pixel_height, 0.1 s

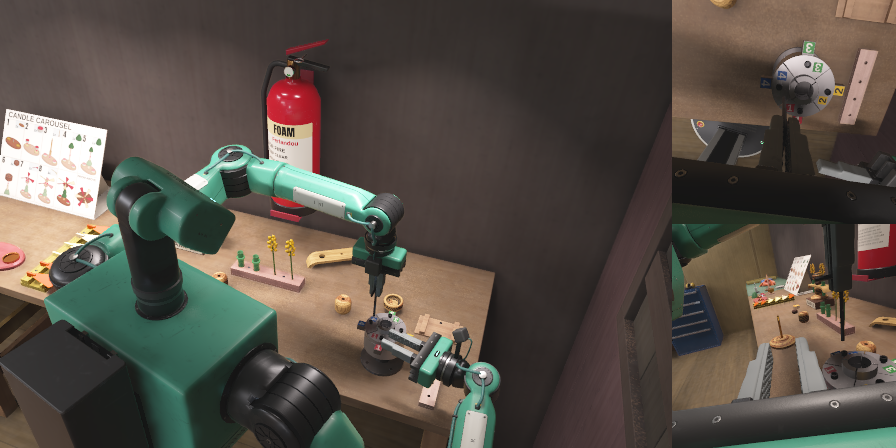R 144 897 835, -84 0 55, 55 -1 84, 24. L 116 852 947, 0 100 0, 91 0 -41, 4. Base. Camera 1085, 2 58 82, 100 -3 0

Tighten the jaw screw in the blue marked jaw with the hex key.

R390339188 L373287230500452500496 B500500500
